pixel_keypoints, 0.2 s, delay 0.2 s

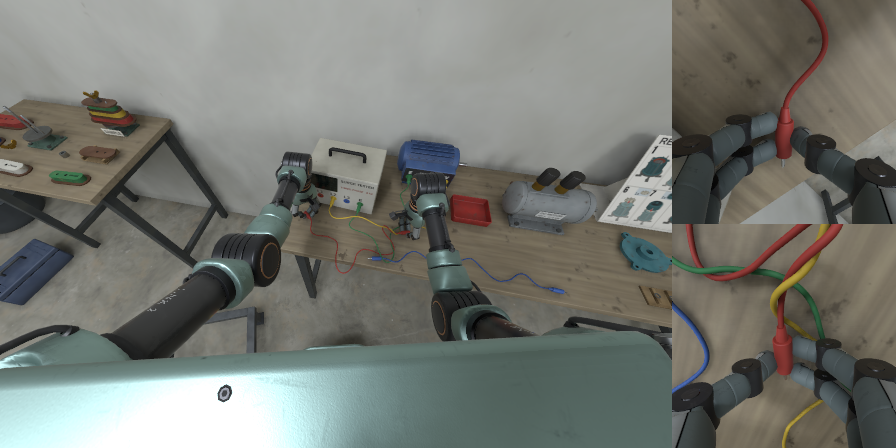R 247 26 805, 3 53 85, -23 -82 52, 8, tips 0 -13 145, 12 12 146, -12 12 147. L -104 -37 843, 1 54 84, -83 48 -29, 8, tips 0 13 145, 12 -13 146, -12 -12 146. Base. Camera 721, 0 -54 -84

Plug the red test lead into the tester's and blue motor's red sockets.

R582474449573509459571503453t500514493i500489495m500488494 L444447419449484431454481428t500486494i500509497m500511495 B500500500
